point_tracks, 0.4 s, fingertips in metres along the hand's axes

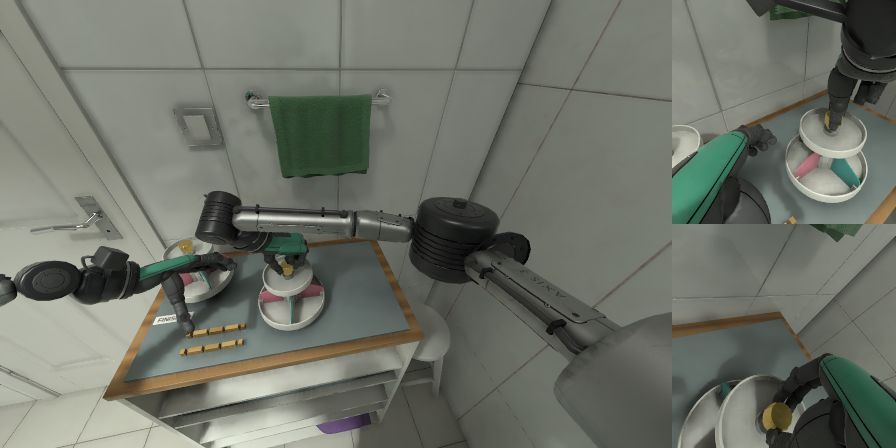R -113 96 518, -4 78 62, 75 -39 54, 21, tips 15 29 124, 23 65 125, 7 63 125, -10 43 55, -22 42 51. L -244 144 456, 56 71 43, -14 59 -79, 96, tips 15 28 114, 21 -120 114, 4 -122 116, -13 -122 112, -28 -118 91. Base. Camera 553, 1 -80 -60
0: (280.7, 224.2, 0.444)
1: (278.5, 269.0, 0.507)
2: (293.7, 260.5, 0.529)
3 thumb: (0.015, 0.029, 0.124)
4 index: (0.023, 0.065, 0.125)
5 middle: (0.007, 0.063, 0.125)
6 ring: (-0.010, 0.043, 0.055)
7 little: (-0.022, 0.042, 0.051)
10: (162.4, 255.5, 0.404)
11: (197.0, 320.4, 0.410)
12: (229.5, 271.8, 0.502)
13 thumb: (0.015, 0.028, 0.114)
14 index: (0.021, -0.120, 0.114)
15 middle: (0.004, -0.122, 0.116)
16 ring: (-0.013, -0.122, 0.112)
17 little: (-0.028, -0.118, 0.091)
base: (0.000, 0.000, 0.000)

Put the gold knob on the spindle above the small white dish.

0: (278.8, 226.7, 0.444)
1: (280.0, 266.7, 0.518)
2: (291.2, 266.2, 0.520)
3 thumb: (0.019, 0.066, 0.107)
4 index: (0.021, 0.046, 0.118)
5 middle: (0.005, 0.045, 0.117)
6 ring: (-0.010, 0.044, 0.055)
7 little: (-0.021, 0.041, 0.051)
10: (161.7, 255.6, 0.405)
11: (196.3, 320.3, 0.410)
12: (228.9, 271.8, 0.502)
